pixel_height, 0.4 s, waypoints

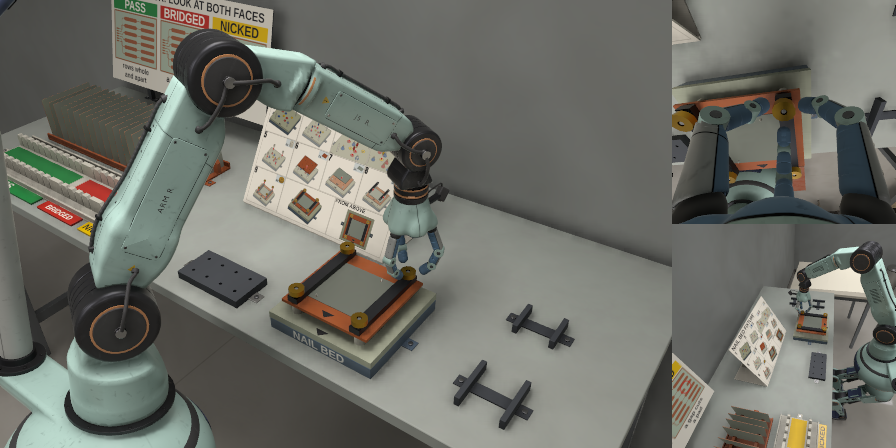R 106 744 952, 0 100 0, 26 0 -97, 39, tips 0 -27 146, 24 13 147, -23 13 147. Base. Camera 853, -2 56 83, 100 4 0

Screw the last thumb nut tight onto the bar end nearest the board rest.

R407268101500450500499t500500500i500500500m500500500 B500501500
